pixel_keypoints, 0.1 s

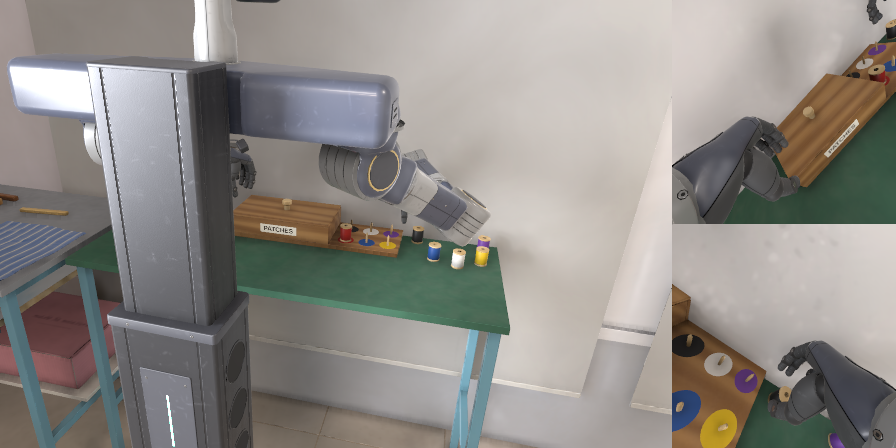R 204 -31 1435, 0 86 51, 23 -50 83, 45, tips 15 16 125, 24 77 126, 6 77 125, -10 40 66, -22 39 59. L -265 -101 1381, -1 87 49, -47 43 -77, 45, tips 15 -16 125, 20 -77 125, 4 -76 125, -12 -77 121, -27 -79 109. Base. Camera 631, 4 -92 -40

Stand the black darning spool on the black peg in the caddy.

R582436508578498508580482507t500499500i500500500m500500500r500500500l500500499 L402385500400451502412440498t500500500i500500500m500500500l500501500 B500500500
